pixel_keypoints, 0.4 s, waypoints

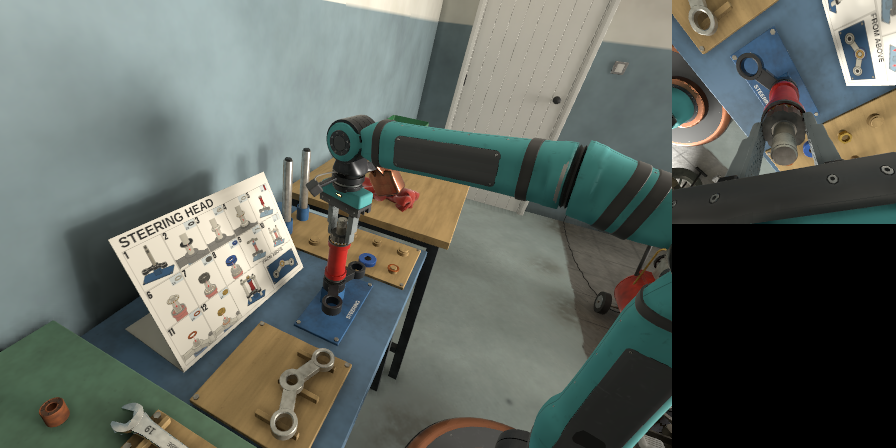R 11 20 789, -10 85 52, -73 -42 53, 44. Camera 642, 11 -85 -52

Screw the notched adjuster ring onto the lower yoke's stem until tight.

R510442501510521498498503503
